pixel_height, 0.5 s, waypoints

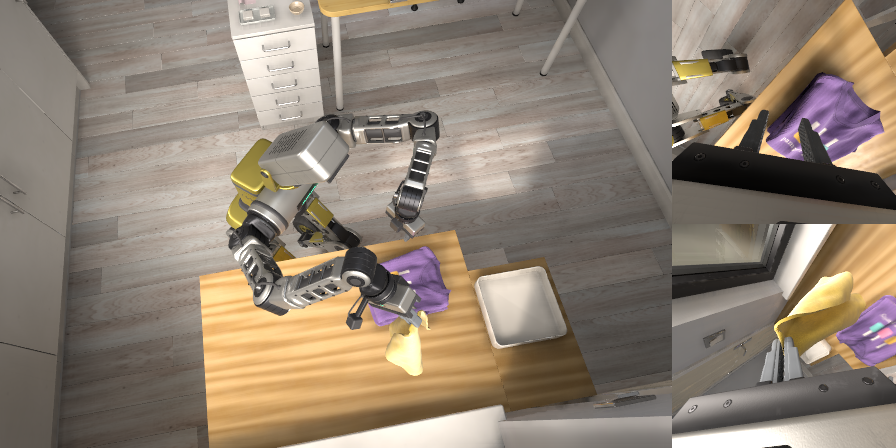R 125 985 207, 56 77 -32, -66 64 38, 4. L 145 1292 541, -3 100 -2, 65 0 -76, 43. Base. Camera 1459, -4 91 40, 100 4 0

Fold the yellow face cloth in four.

R410311473498474497496 L401229180482496517500 B500500500
